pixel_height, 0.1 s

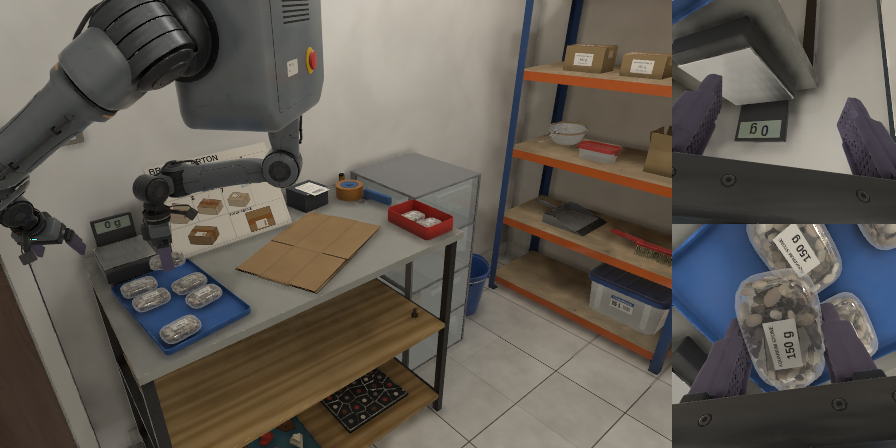R -479 625 1075, 1 100 -1, 34 -1 -94, 55. L -723 552 1023, -3 82 57, -100 0 -5, 94. Base. Camera 714, -2 44 90, 100 3 0

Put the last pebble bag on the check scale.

R155253091501511501485 L060248163 B500500500
